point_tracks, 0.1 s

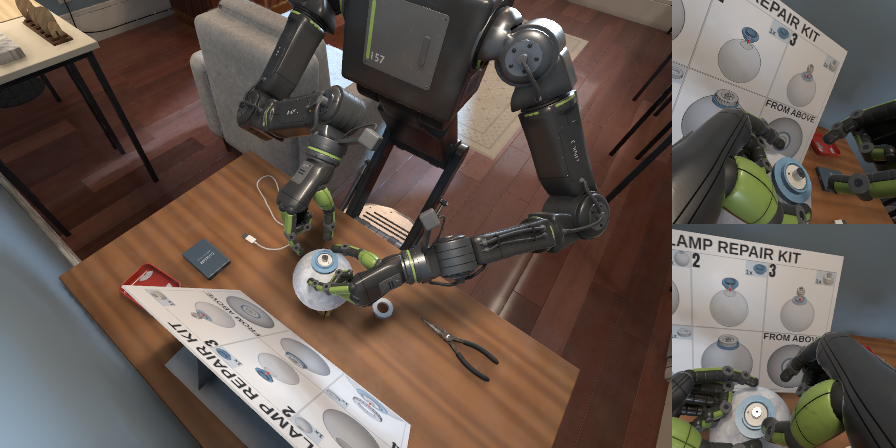R -40 30 608, 16 86 48, -83 38 -41, 26, tips 14 18 124, 15 75 125, 6 43 74, -10 41 66, -21 40 59. L -17 76 632, -82 -21 54, 51 -69 52, 43, tips 15 -8 124, 15 -87 126, 6 -43 74, -10 -40 66, -21 -39 60. Base. Camera 699, 5 -59 -80
0: (297.6, 176.1, 0.551)
1: (323.4, 234.8, 0.617)
2: (300.6, 245.5, 0.598)
3: (0.014, 0.018, 0.124)
4: (0.015, 0.075, 0.125)
5: (0.006, 0.043, 0.074)
6: (-0.010, 0.041, 0.066)
7: (-0.021, 0.040, 0.059)
10: (384.7, 284.9, 0.568)
11: (334.4, 252.1, 0.649)
12: (316.1, 278.0, 0.616)
13: (0.015, -0.008, 0.124)
14: (0.015, -0.087, 0.126)
15: (0.006, -0.043, 0.074)
16: (-0.010, -0.040, 0.066)
17: (-0.021, -0.039, 0.060)
base: (0.000, 0.000, 0.000)

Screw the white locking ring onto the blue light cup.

0: (284.1, 169.9, 0.563)
1: (316.7, 229.1, 0.620)
2: (294.4, 240.3, 0.602)
5: (0.006, 0.044, 0.074)
6: (-0.010, 0.041, 0.065)
10: (390.7, 285.6, 0.562)
11: (339.2, 252.6, 0.643)
12: (320.9, 278.9, 0.610)
13: (0.015, -0.006, 0.124)
15: (0.006, -0.043, 0.073)
